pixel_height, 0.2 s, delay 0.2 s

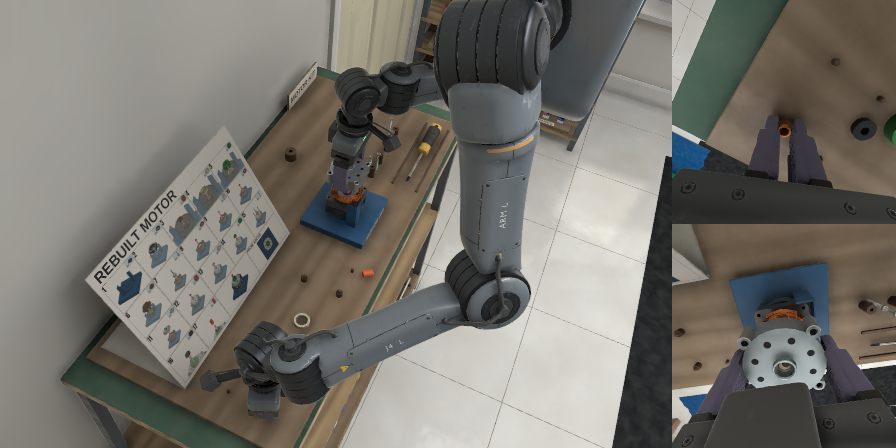R 85 936 901, 0 100 0, 41 0 91, 76. L -55 1056 441, 0 100 0, 1 0 100, 15. Base. Camera 1087, 5 78 63, 100 -6 0

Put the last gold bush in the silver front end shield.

R347180124500500500489 L266405031500500500495 B500500500
